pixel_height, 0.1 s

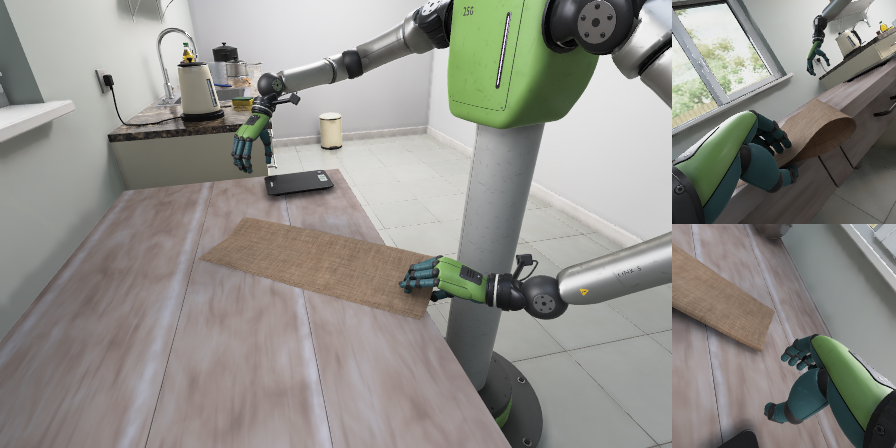R -235 331 997, 0 100 0, -54 0 -84, 66, tips 15 6 124, 21 87 125, 4 88 125, -12 88 122, -28 90 109. L 151 470 592, -62 69 37, 66 71 -24, 27, tips 15 -24 124, 21 -66 125, 4 -66 125, -12 -66 122, -28 -90 109. Camera 472, -2 47 88, 100 4 0

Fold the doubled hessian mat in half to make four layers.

R257163140500500500501t500500500i500501500m500500500r500499500l500500500 L419285005500500500492t500497500i500505500m500505500r500505500l500500500
